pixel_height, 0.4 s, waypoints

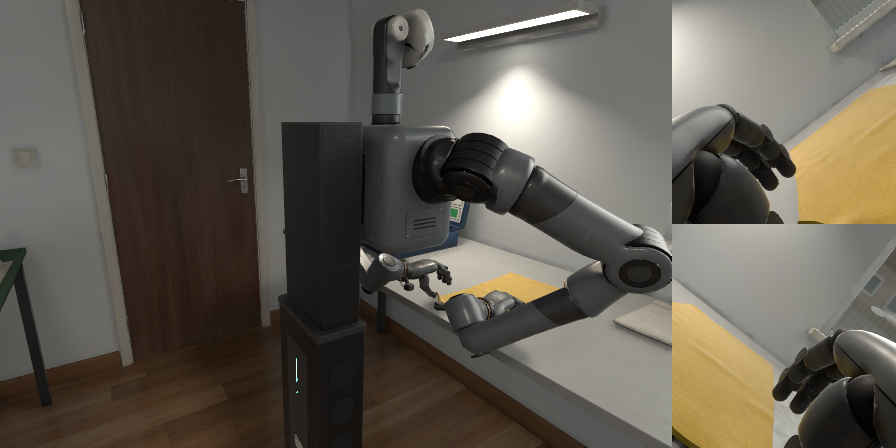R 438 509 931, 48 80 36, 65 -60 47, 44, tips 17 17 124, 26 77 125, 6 77 125, -15 77 121. L 327 507 1136, 55 80 26, -71 61 -35, 43, tips 16 -17 124, 26 -76 125, 6 -77 125, -15 -77 121. Base. Camera 561, 0 26 97, 100 0 0

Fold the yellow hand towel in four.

R500313073495500506512t500494500i501506500m500506500r499506500 L436280075497500506513t500507500i501493500m500493500r499495500 B500500500
